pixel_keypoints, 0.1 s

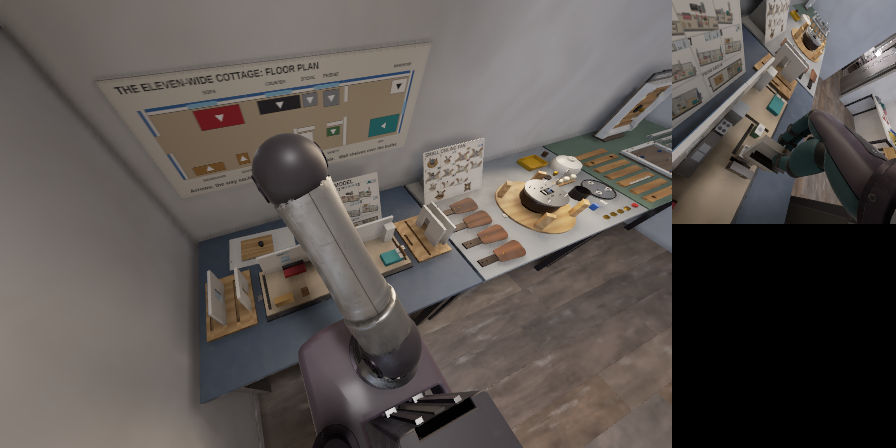R 2 91 835, 1 69 72, 93 -27 25, 6, tips 16 33 126, 22 55 126, 5 54 124, -10 40 66, -21 39 60. Base. Camera 944, 0 -62 -78

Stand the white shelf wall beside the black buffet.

R498508521497541520501538517t499520493i499492497m500488493l500500500 B500500500
